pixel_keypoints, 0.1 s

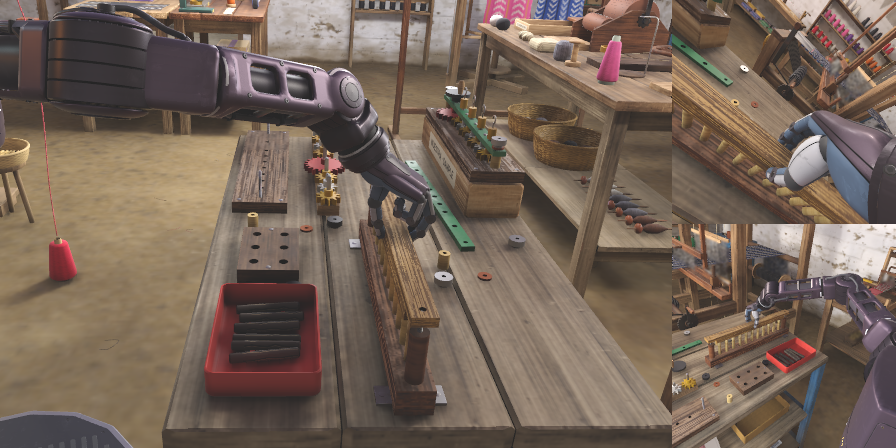R 81 9 824, -5 89 46, 100 2 7, 25, tips 13 19 104, 20 57 106, 5 57 105, -9 36 47, -18 33 45. Base. Camera 482, 5 -90 -43

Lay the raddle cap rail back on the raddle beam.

R568387502548515503570515502t502517495i499491498m500492497r500500500l501500500 B500500500
